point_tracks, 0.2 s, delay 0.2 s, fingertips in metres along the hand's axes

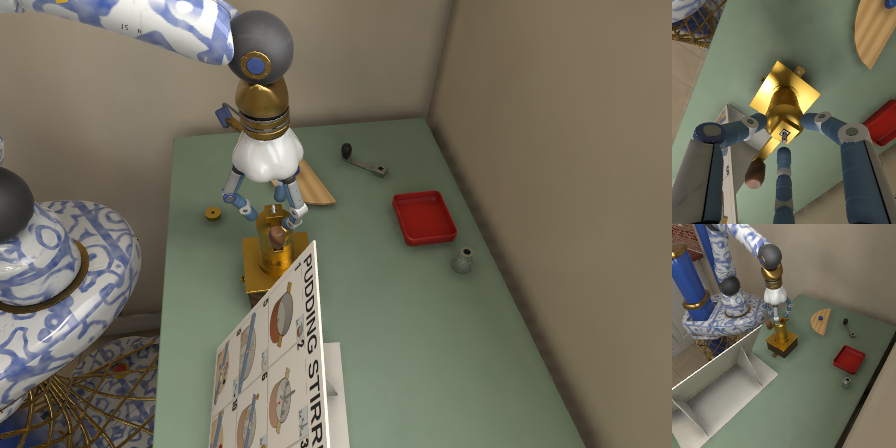R -92 -22 693, -4 65 76, 96 -18 21, 45, tips 0 -30 147, 26 15 147, -27 16 147. Base. Camera 699, 4 -66 -75
0: (266.2, 143.6, 0.602)
1: (249.5, 211.6, 0.686)
2: (293.8, 203.9, 0.699)
3 thumb: (0.000, -0.030, 0.147)
4 index: (0.026, 0.015, 0.147)
5 middle: (-0.027, 0.016, 0.147)
base: (0.000, 0.000, 0.000)

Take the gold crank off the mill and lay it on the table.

0: (266.5, 145.0, 0.604)
1: (254.4, 211.9, 0.689)
2: (289.8, 205.7, 0.700)
3 thumb: (0.000, -0.023, 0.147)
4 index: (0.019, 0.011, 0.147)
5 middle: (-0.021, 0.012, 0.147)
